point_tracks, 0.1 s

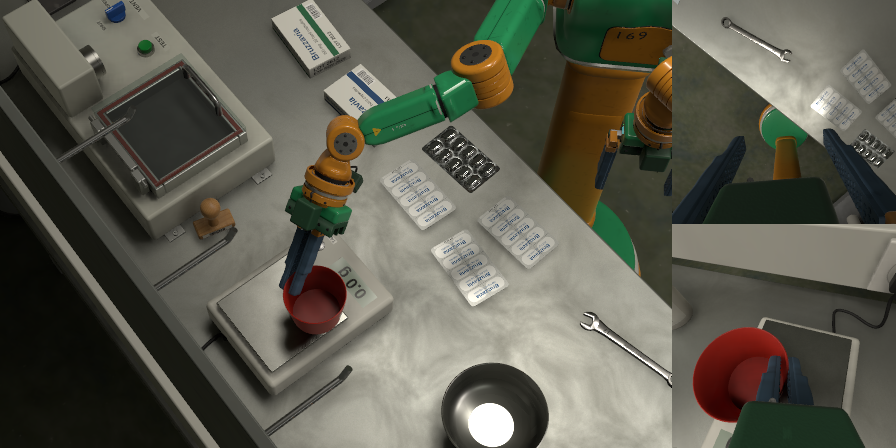R -63 85 1590, -33 88 34, -78 -46 43, 7. L 403 -55 1508, 2 47 88, -99 -10 8, 80. Camera 1570, -2 -47 -88
0: (318.1, 207.8, 1.549)
1: (297.9, 287.1, 1.585)
2: (283.6, 278.1, 1.596)
10: (654.5, 134.2, 1.402)
11: (596.6, 178.5, 1.512)
12: (671.8, 185.9, 1.504)

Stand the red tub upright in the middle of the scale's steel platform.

0: (297.8, 206.2, 1.553)
1: (271.1, 282.6, 1.591)
2: (259.2, 272.8, 1.602)
10: (654.2, 134.0, 1.402)
11: (596.3, 178.4, 1.512)
12: (671.5, 185.7, 1.504)
